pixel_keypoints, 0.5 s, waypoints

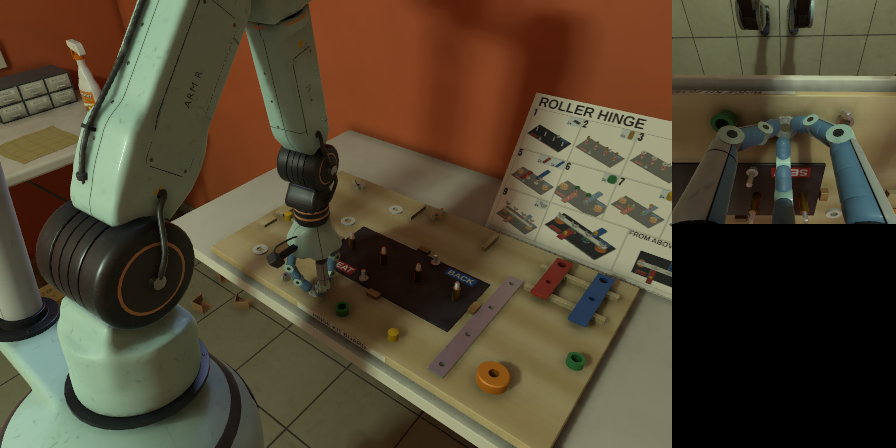R -34 112 912, 3 82 57, -32 -53 78, 16, tips 0 -13 146, 16 8 146, -16 8 147. Base. Camera 650, -4 -82 -57

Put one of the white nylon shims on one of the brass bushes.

R485470465490561474487550461t500504498i491496496m509496496 B500500500
